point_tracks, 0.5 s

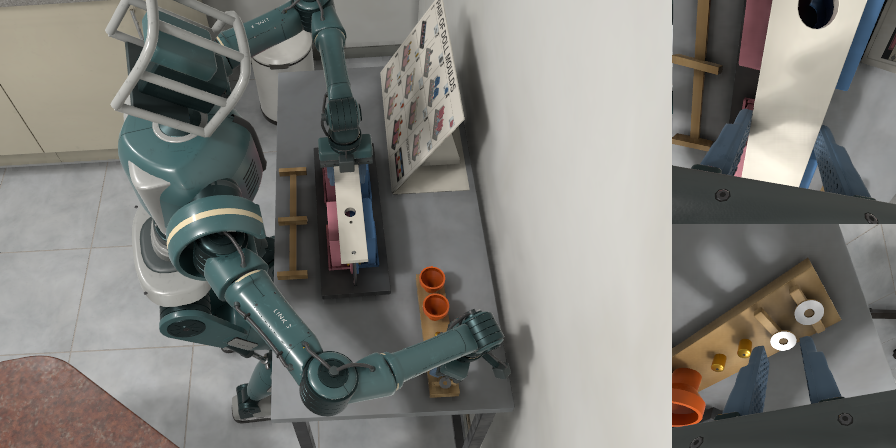R 209 285 1386, -24 44 86, -31 81 -50, 30. L 25 -103 1516, 5 55 84, 100 -8 -1, 56. Base. Camera 1378, -5 -55 -84
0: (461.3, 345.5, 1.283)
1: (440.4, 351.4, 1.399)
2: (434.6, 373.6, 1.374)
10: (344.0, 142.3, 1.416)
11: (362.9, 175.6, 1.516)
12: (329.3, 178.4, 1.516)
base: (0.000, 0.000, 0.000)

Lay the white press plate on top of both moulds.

0: (460.5, 348.4, 1.294)
1: (439.9, 354.0, 1.410)
2: (434.2, 376.1, 1.385)
10: (343.8, 143.9, 1.419)
11: (360.5, 177.2, 1.519)
12: (331.3, 179.6, 1.520)
